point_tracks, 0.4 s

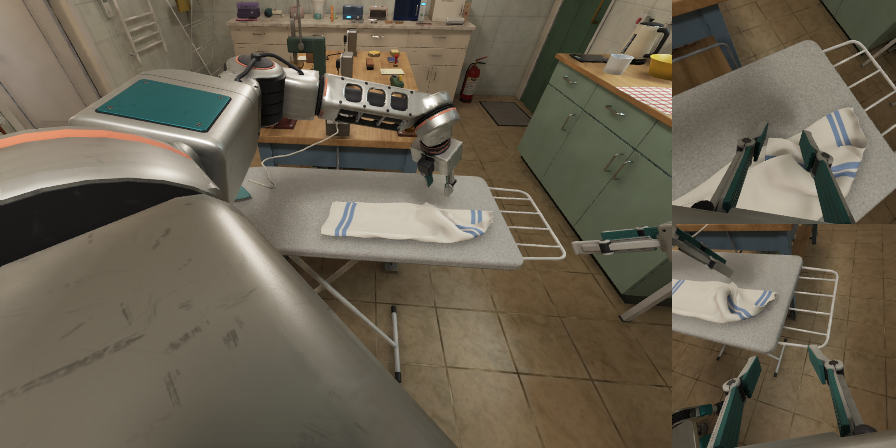R 520 36 572, -23 14 96, 94 -23 25, 72. L 281 -107 792, 34 40 85, 70 50 -52, 50. Camera 1431, 0 -72 -69
0: (681.4, 235.6, 0.456)
1: (580.7, 247.2, 0.560)
2: (613.9, 235.6, 0.584)
10: (435.6, 158.3, 0.690)
11: (449.1, 189.7, 0.774)
12: (426.7, 178.8, 0.810)

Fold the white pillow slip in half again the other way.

10: (427.1, 158.9, 0.698)
11: (441.6, 190.9, 0.780)
12: (420.2, 179.7, 0.818)
